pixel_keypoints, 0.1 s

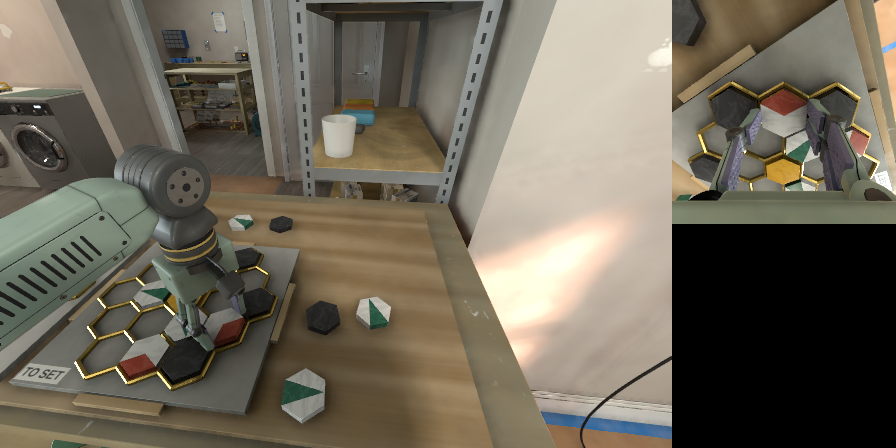R -186 153 436, 0 82 58, -59 46 -66, 57. Base. Head 8 35. Camera 431, 0 -82 -57

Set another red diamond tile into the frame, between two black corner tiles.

R364562506403621499366666512 B500500500
